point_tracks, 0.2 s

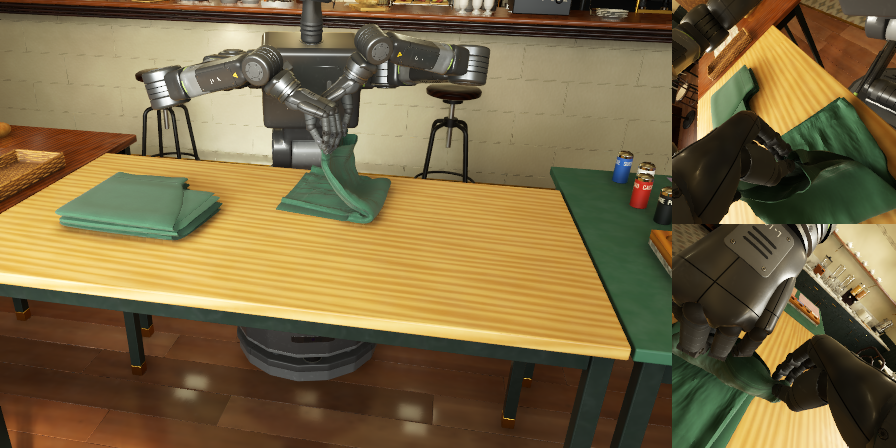R -17 -173 1301, 18 91 37, 96 -8 -26, 1, tips 16 36 125, 24 52 126, 3 51 126, -12 47 122, -28 49 109. L 7 -223 1410, 11 91 39, 97 -2 -24, 0, tips 15 -38 125, 22 -49 125, 5 -49 125, -13 -47 122, -28 -49 109. Base. Camera 1339, 2 -91 -42
0: (317.0, 91.1, 1.256)
1: (322.8, 145.6, 1.303)
2: (331.7, 144.5, 1.298)
3: (0.016, 0.036, 0.125)
4: (0.024, 0.052, 0.126)
5: (0.003, 0.051, 0.126)
6: (-0.012, 0.047, 0.122)
7: (-0.028, 0.049, 0.109)
10: (332.2, 79.9, 1.364)
11: (342.0, 130.1, 1.408)
12: (333.9, 130.5, 1.413)
13: (0.015, -0.038, 0.125)
14: (0.022, -0.049, 0.125)
15: (0.005, -0.049, 0.125)
16: (-0.013, -0.047, 0.122)
17: (-0.028, -0.049, 0.109)
base: (0.000, 0.000, 0.000)

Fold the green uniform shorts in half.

0: (314.3, 93.0, 1.259)
1: (321.2, 147.2, 1.306)
2: (329.8, 146.0, 1.301)
3: (0.019, 0.067, 0.110)
4: (0.019, 0.035, 0.118)
5: (0.005, 0.042, 0.121)
6: (-0.012, 0.048, 0.122)
7: (-0.027, 0.049, 0.109)
10: (330.1, 81.5, 1.367)
11: (340.4, 131.5, 1.411)
12: (332.3, 132.0, 1.416)
13: (0.019, -0.069, 0.110)
14: (0.018, -0.032, 0.117)
15: (0.005, -0.043, 0.121)
